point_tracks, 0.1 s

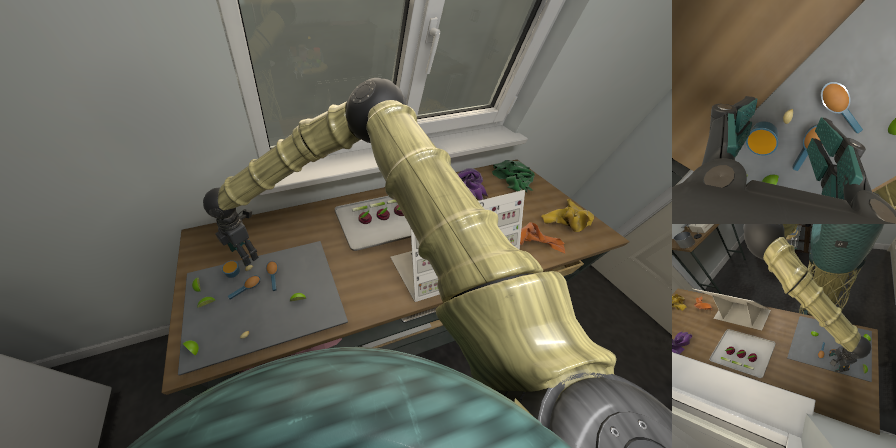R -320 97 884, 1 67 74, 72 50 -47, 77. Base. Head -15 48. Camera 816, 0 -67 -74
0: (231.8, 228.2, 0.796)
1: (235.0, 243.5, 0.907)
2: (250.5, 259.1, 0.862)
base: (0.000, 0.000, 0.000)
head: (-0.261, 0.838)

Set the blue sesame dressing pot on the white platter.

0: (219.6, 234.1, 0.791)
1: (224.2, 248.7, 0.902)
2: (239.3, 264.7, 0.857)
